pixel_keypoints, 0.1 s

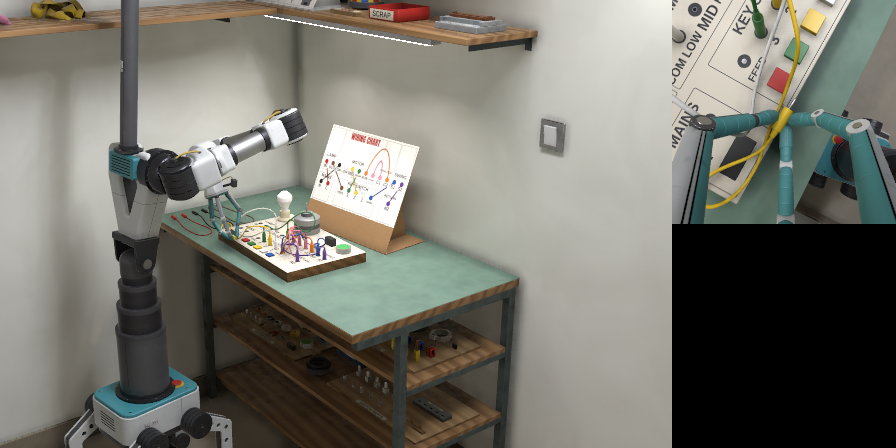R -349 41 3038, 32 94 14, -80 34 -48, 10, tips 0 -13 200, 7 8 199, -7 7 198. Base. Camera 1935, 0 -94 -34

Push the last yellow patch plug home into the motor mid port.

R380472510399516500393520502t500505499i500497500m499498500 B500500500
